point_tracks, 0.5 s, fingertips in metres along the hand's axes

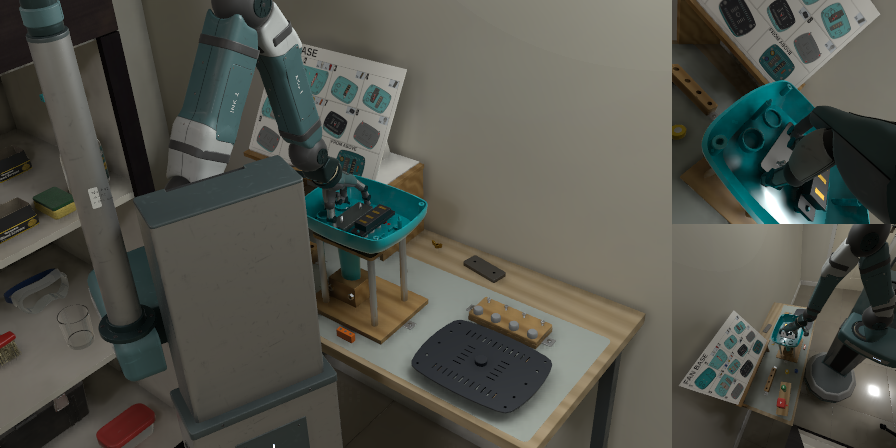R 14 -15 1772, 7 86 50, 58 -44 68, 55, tips 16 14 127, 21 42 63, 2 126 121. Base. Camera 1194, -7 -84 -54
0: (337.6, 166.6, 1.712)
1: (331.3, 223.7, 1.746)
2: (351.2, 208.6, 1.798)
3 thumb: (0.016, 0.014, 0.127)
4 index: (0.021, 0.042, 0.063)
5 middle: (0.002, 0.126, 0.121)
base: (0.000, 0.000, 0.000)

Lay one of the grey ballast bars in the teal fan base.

0: (338.1, 168.4, 1.714)
1: (329.9, 226.9, 1.743)
2: (353.7, 208.7, 1.805)
3 thumb: (0.011, -0.007, 0.123)
4 index: (0.021, 0.042, 0.064)
5 middle: (0.002, 0.133, 0.118)
